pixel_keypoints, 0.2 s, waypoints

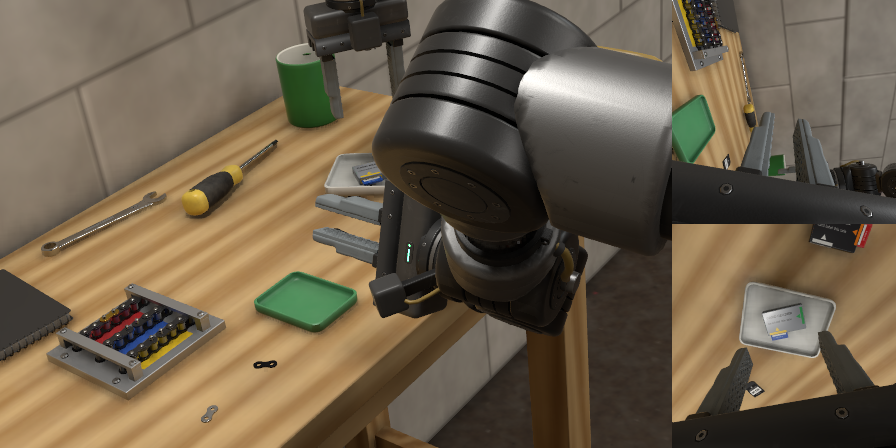R 37 -147 1295, 14 86 48, 96 -23 15, 64. L -5 -4 987, -76 -23 61, 9 -96 -25, 20. Camera 616, -14 -86 -49

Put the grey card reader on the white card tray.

done
